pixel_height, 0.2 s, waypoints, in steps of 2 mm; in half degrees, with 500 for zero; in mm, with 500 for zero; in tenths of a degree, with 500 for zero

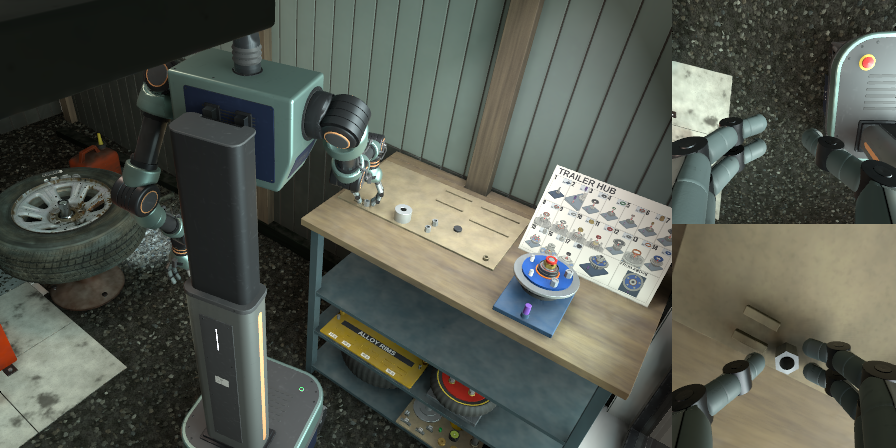R 178 1156 1618, 0 100 0, 100 0 -6, 32, tips 0 -25 146, 12 24 146, -12 24 146. L -457 1370 1382, -12 99 3, 88 12 -46, 30, tips 0 24 145, 12 -23 147, -12 -23 147. Base. Camera 2028, 4 62 79, 100 -6 0

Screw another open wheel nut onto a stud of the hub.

R366199436500500500498t500502500i500498500m500498500 L181280329500500500501t500500500i500500500m500500500
